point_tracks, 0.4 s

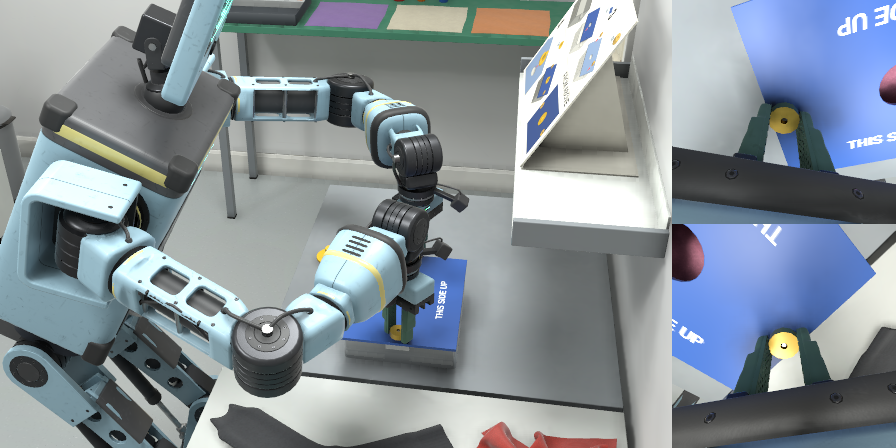R 105 178 1493, 2 85 53, 70 37 -62, 27. L 148 53 1685, 2 84 54, -63 43 -64, 27. Base. Camera 1041, -2 -84 -53
0: (398.6, 270.5, 1.429)
1: (387.2, 322.8, 1.508)
2: (408.1, 335.3, 1.479)
10: (415.4, 196.9, 1.619)
11: (406.1, 256.8, 1.669)
12: (420.6, 245.5, 1.700)
base: (0.000, 0.000, 0.000)

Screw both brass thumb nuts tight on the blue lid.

0: (398.6, 270.5, 1.429)
1: (388.5, 323.6, 1.506)
2: (406.8, 334.5, 1.480)
10: (415.4, 196.9, 1.619)
11: (403.9, 258.5, 1.665)
12: (422.7, 243.9, 1.704)
